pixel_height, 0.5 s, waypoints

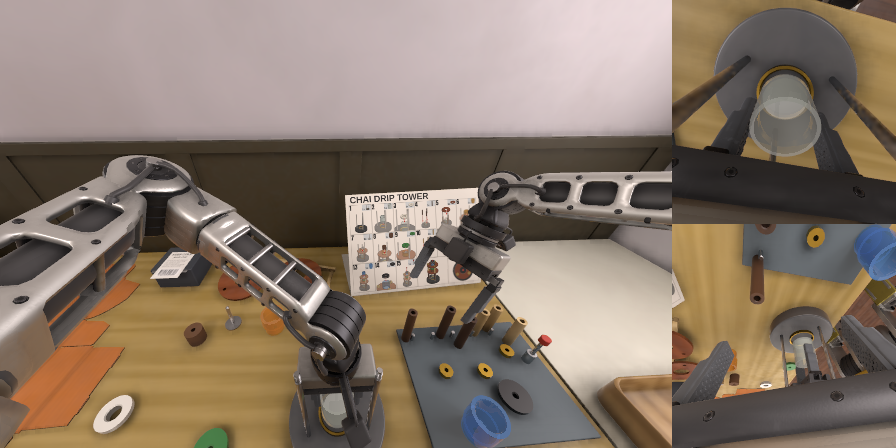R 200 346 292, -37 91 -21, 50 0 -87, 110. L 2 461 163, 1 100 -1, -100 1 -4, 55. Base. Camera 551, 0 54 84, 100 0 0

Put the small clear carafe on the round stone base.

R439291205 L336399072500499500492 B499500500
